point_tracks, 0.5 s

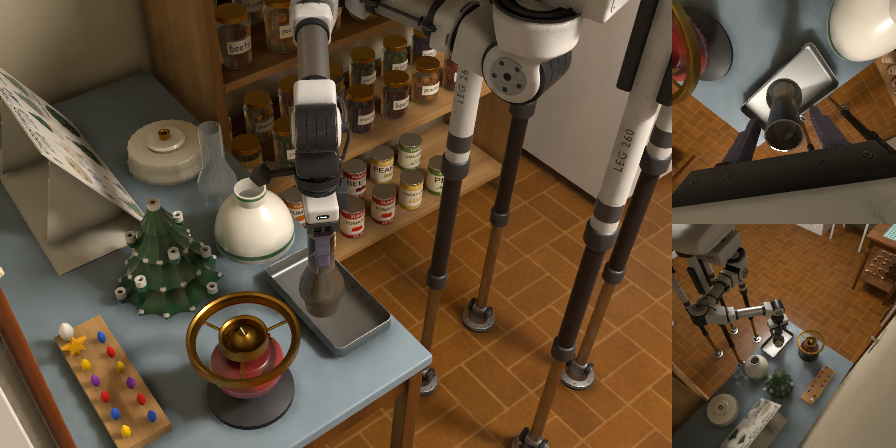R -26 27 1205, 0 71 70, -14 -69 71, 69. Camera 1774, 0 -71 -70
0: (316.8, 183.4, 1.121)
1: (322.1, 260.9, 1.174)
2: (314.9, 220.9, 1.237)

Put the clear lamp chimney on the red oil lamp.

0: (295.9, 120.8, 1.087)
1: (302.9, 206.6, 1.135)
2: (295.5, 162.8, 1.207)
